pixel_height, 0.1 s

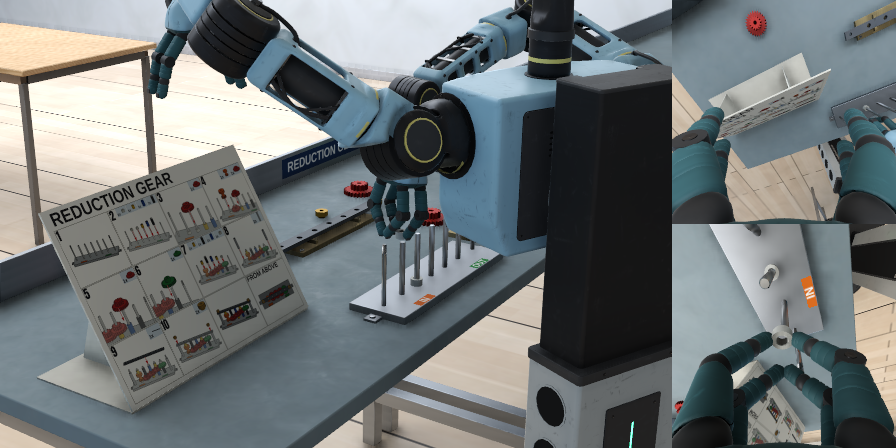R 94 599 1650, -13 99 -10, 58 0 -82, 15, tips 19 -17 131, 19 14 131, -19 7 128, -19 -7 129. L -218 345 1625, 0 100 0, 86 0 51, 112, tips 19 66 131, 19 -66 131, -19 -66 131, -19 66 131. Base. Camera 733, 0 34 94, 100 0 0

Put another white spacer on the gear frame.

R393233127499500500486t500506498i500490496m500497498r500503499 L196082388500500500500 B500500500
